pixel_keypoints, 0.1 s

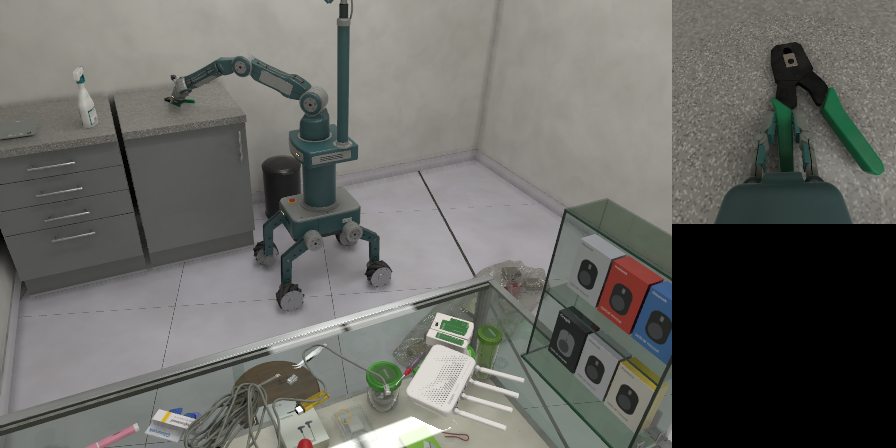R -846 -643 2812, -48 17 86, 80 -32 51, 18. Base. Camera 937, 0 -85 -53

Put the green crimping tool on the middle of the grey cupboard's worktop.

R344305501335319500344317503 B500500500
